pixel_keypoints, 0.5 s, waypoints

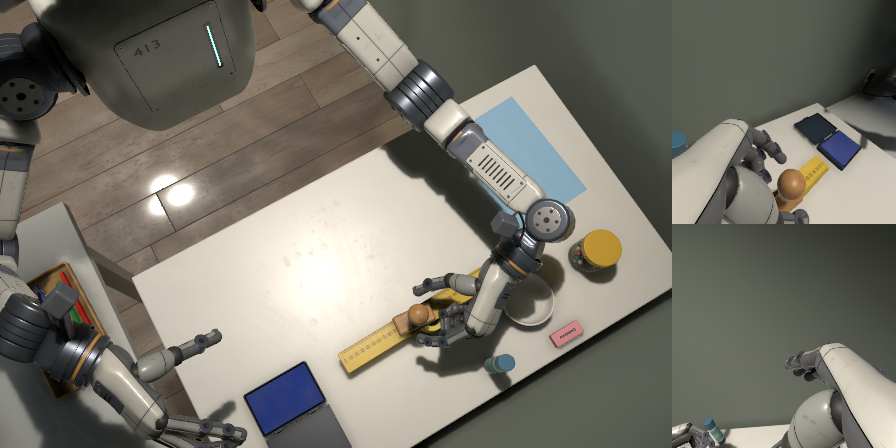R -129 184 709, 86 -4 50, 30 85 -44, 96, tips 15 -12 123, 21 106 124, 4 106 125, -13 107 122, -28 104 102. L 127 132 907, -80 19 56, -4 -96 27, 35, tips 15 -13 124, 15 -81 125, 6 -44 73, -10 -41 63, -22 -40 56. Camera 1805, 1 -27 -96

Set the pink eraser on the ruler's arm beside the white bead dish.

R278769500 L667616485586605485589657486t500499500i500501500m500500501r500501502l501501503
